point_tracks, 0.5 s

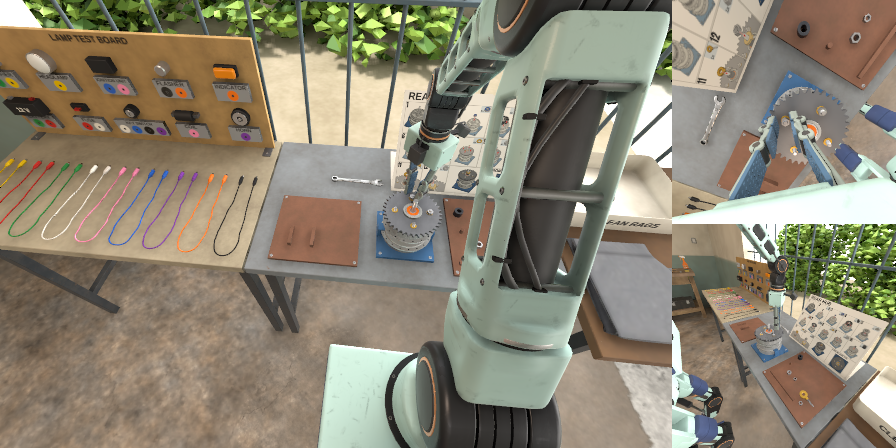R 206 -88 759, 0 57 82, 62 65 -45, 22. Base. Camera 710, 0 -57 -82
0: (425.2, 154.7, 0.660)
1: (407.7, 184.9, 0.768)
2: (419.3, 194.4, 0.749)
base: (0.000, 0.000, 0.000)

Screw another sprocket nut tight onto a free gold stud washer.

0: (424.1, 154.2, 0.661)
1: (405.3, 190.9, 0.756)
2: (419.7, 187.5, 0.763)
